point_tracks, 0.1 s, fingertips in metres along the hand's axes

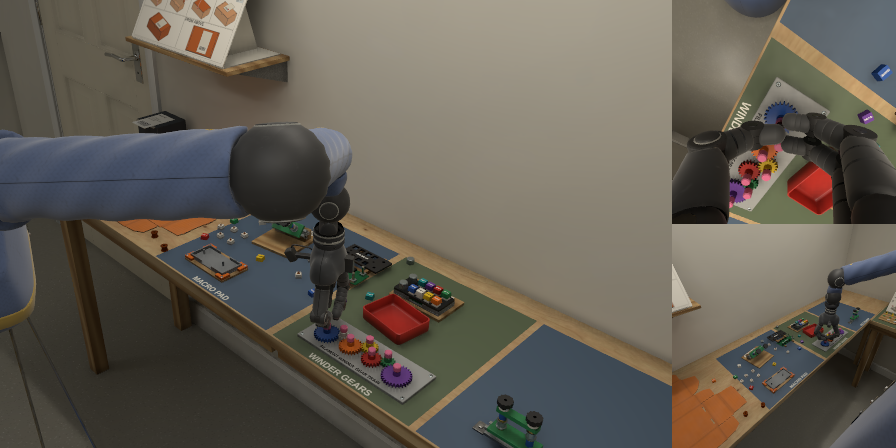R -16 190 1409, -1 87 49, 28 -46 84, 0, tips 0 -10 155, 15 7 158, -15 7 159. Base. Camera 1699, 1 -87 -49
0: (327.5, 267.2, 1.350)
1: (325.6, 320.5, 1.400)
2: (328.5, 314.7, 1.417)
3 thumb: (0.000, -0.010, 0.155)
4 index: (0.015, 0.007, 0.158)
5 middle: (-0.015, 0.007, 0.159)
base: (0.000, 0.000, 0.000)

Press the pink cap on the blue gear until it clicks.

0: (327.5, 266.3, 1.350)
1: (325.6, 319.7, 1.400)
2: (328.4, 313.9, 1.416)
3 thumb: (0.000, -0.012, 0.158)
4 index: (0.015, 0.009, 0.160)
5 middle: (-0.015, 0.009, 0.160)
